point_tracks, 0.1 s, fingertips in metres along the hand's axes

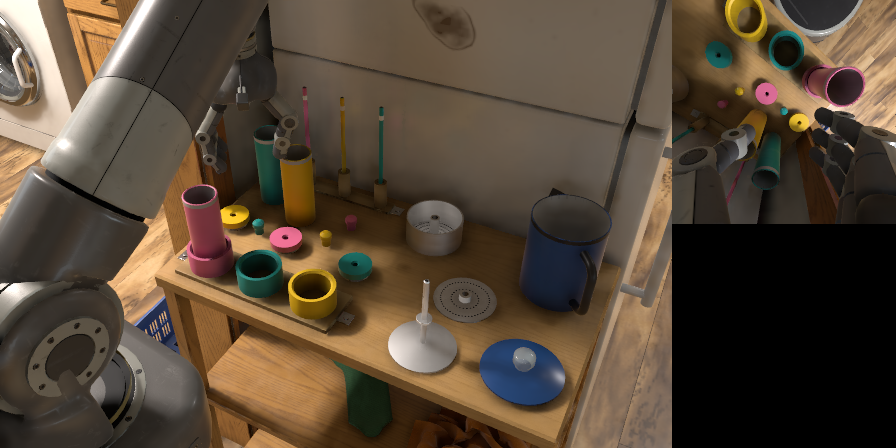R -146 -126 1163, 2 79 62, -100 8 -6, 77, tips 0 -51 176, 30 48 178, 0 49 178, -30 49 178. Base. Camera 823, -3 -78 -62
0: (240.6, 83.5, 1.089)
1: (277.0, 146.3, 1.166)
2: (219.4, 150.4, 1.160)
3 thumb: (0.000, -0.051, 0.176)
4 index: (0.030, 0.048, 0.178)
5 middle: (0.000, 0.049, 0.178)
6 ring: (-0.030, 0.049, 0.178)
base: (0.000, 0.000, 0.000)

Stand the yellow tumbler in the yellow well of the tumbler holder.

0: (266.5, 78.3, 1.120)
1: (300.0, 138.5, 1.201)
2: (245.0, 144.6, 1.190)
3 thumb: (0.000, -0.050, 0.176)
4 index: (0.030, 0.049, 0.178)
5 middle: (0.000, 0.048, 0.178)
